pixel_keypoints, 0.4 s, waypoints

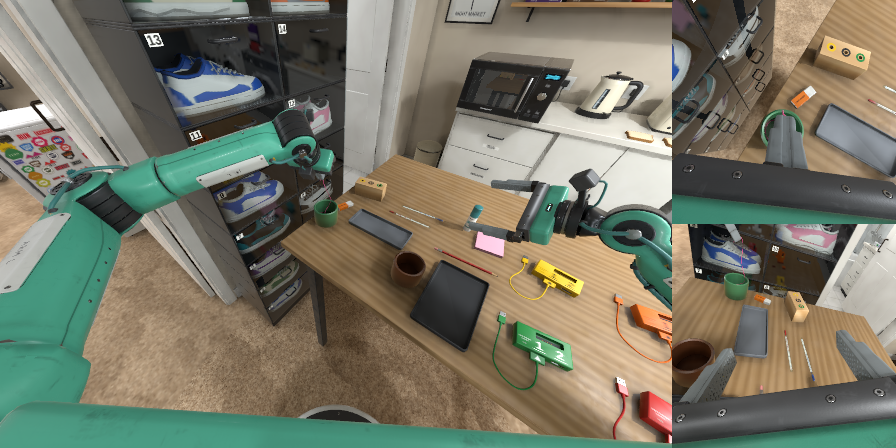R 342 -43 517, -63 -24 74, 55 -81 20, 110. L -45 -142 658, 18 18 97, 95 21 -22, 0. Camera 1423, 0 -72 -70

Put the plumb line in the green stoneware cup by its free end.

R719487501636505501660437501 L475431593489456575482455575
